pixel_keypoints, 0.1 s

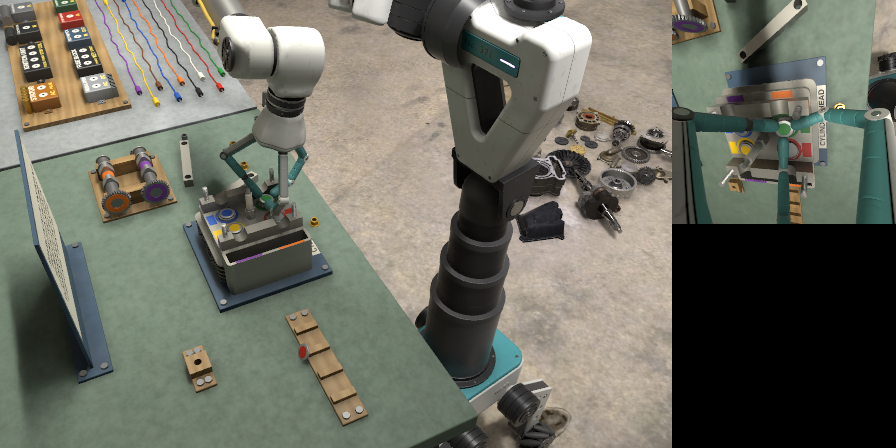R -125 -26 1076, -22 75 62, 96 29 -1, 18, tips 0 -14 167, 15 8 167, -14 8 167. Camera 777, 0 -74 -68

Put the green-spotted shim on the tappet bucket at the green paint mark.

R439395503421476503434482503t500504498i494497498m506497498
